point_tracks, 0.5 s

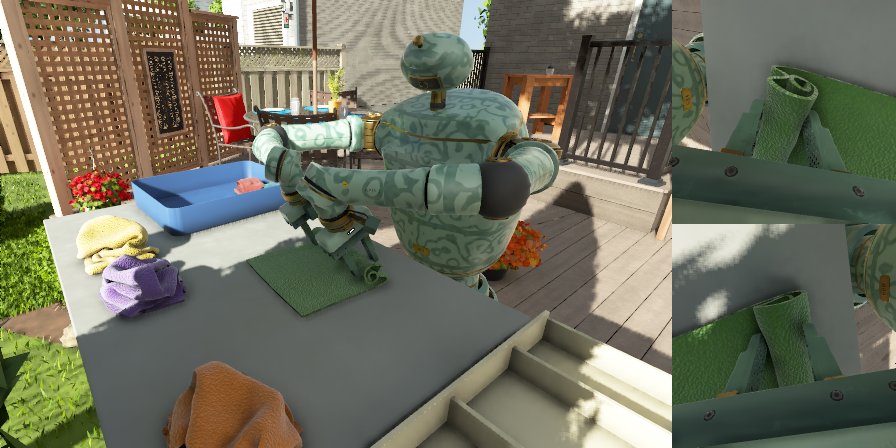R -34 25 955, 38 72 59, 75 -61 25, 39. L 58 83 811, 40 72 57, -75 62 -26, 41. Base. Camera 1232, 1 -92 -39
0: (300.0, 196.1, 0.884)
1: (311.8, 240.3, 0.947)
2: (330.0, 225.7, 0.962)
10: (340.2, 221.0, 0.743)
11: (352.2, 271.9, 0.803)
12: (373.2, 253.3, 0.818)
base: (0.000, 0.000, 0.000)

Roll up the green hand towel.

0: (315.4, 178.0, 0.889)
1: (309.3, 228.7, 0.930)
2: (333.9, 218.9, 0.961)
10: (357.0, 199.4, 0.748)
11: (349.6, 258.8, 0.787)
12: (377.1, 245.8, 0.817)
